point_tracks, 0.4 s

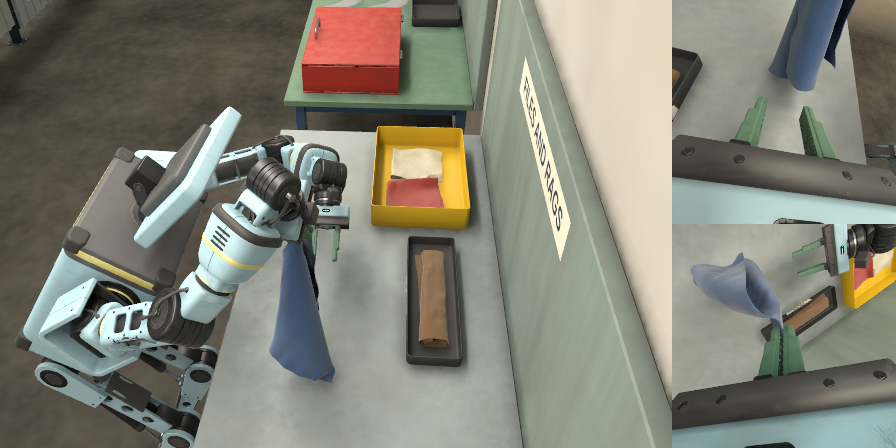R -59 15 1303, 22 40 89, 20 -91 35, 2. L -29 76 1600, -6 96 -26, -100 -4 8, 40. Base. Camera 1276, -3 -76 -65
0: (287.8, 204.9, 1.196)
1: (304.0, 235.6, 1.299)
2: (306.4, 225.4, 1.306)
10: (326.2, 207.0, 1.631)
11: (310.8, 254.1, 1.602)
12: (335.4, 255.2, 1.597)
base: (0.000, 0.000, 0.000)

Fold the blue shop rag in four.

0: (287.8, 204.8, 1.196)
1: (304.1, 235.2, 1.299)
2: (306.3, 225.8, 1.306)
10: (326.2, 207.0, 1.631)
11: (310.7, 254.1, 1.602)
12: (335.4, 255.2, 1.598)
